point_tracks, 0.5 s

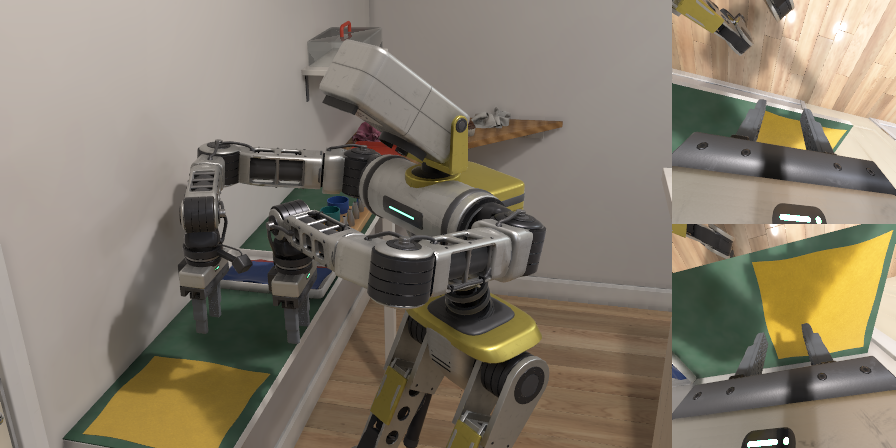R -234 173 1423, 0 91 41, -26 40 -88, 49. L -66 185 1378, 4 91 40, -26 40 -88, 49. Base. Camera 856, -4 -91 -40
0: (202.8, 259.0, 1.374)
1: (215.0, 308.0, 1.453)
2: (199.9, 326.9, 1.392)
10: (293.2, 266.6, 1.330)
11: (291.7, 337.0, 1.348)
12: (303.3, 316.9, 1.408)
base: (0.000, 0.000, 0.000)

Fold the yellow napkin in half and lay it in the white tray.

0: (191.7, 266.2, 1.374)
1: (204.5, 314.9, 1.453)
2: (189.0, 334.1, 1.392)
10: (281.2, 274.6, 1.328)
11: (280.0, 345.0, 1.346)
12: (292.0, 324.5, 1.407)
base: (0.000, 0.000, -0.001)
